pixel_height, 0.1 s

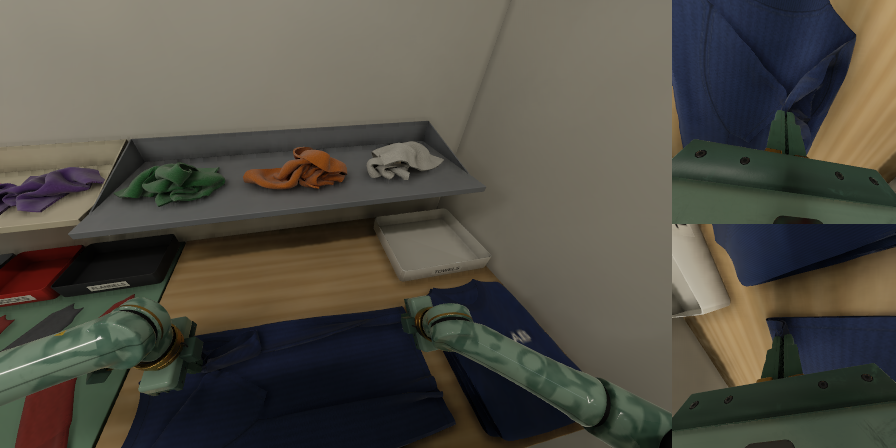R 192 590 301, -10 85 52, 17 53 -83, 3. L -296 532 168, -1 99 11, -20 -11 97, 1. Base. Head 0 40. Camera 640, 0 64 77, 100 0 0

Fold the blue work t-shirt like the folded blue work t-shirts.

R407323042504500501502 L195381089497500500499 B500500500
